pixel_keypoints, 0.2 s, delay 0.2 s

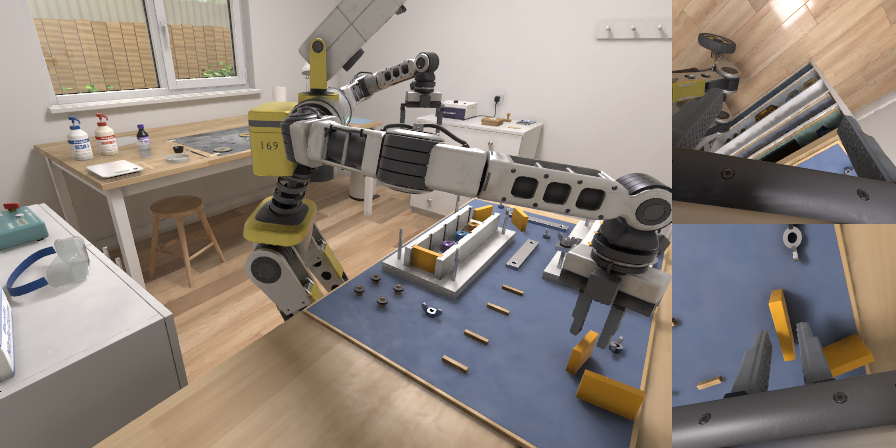R 379 161 562, -1 91 42, 63 34 -70, 26. L 287 -324 1289, -1 91 43, 100 2 -3, 110. Base. Camera 452, 1 -91 -42

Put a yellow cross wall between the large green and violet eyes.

R774564508732655507766679507 L586302500 B500500500
